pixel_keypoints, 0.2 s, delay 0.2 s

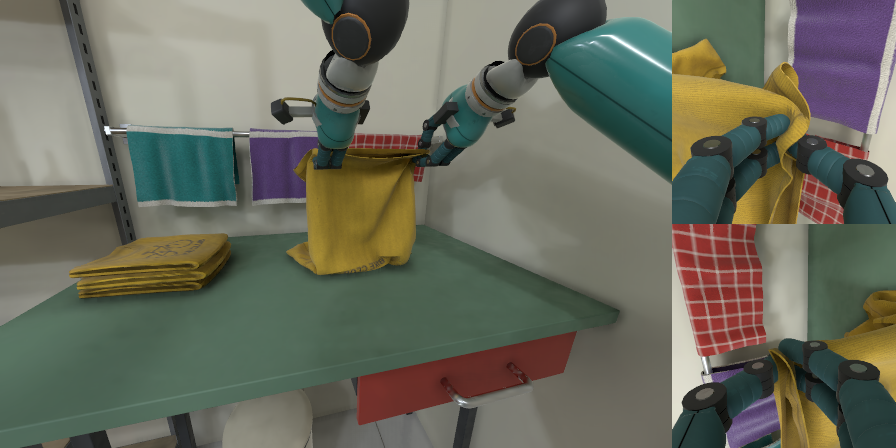R 174 -140 456, -20 22 95, 11 97 -20, 0, tips 0 -5 145, 12 4 147, -12 6 147. L -23 -122 414, -20 23 95, -11 -97 22, 0, tips 0 7 146, 12 -4 148, -12 -3 147. Base. Head -10 15. Camera 1086, 0 -97 -26

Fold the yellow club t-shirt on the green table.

R640356456589407467592421467t500523487i500481490m500481490 L503355447488413463489429462t500475486i500521489m500519490 B500500500 E500500
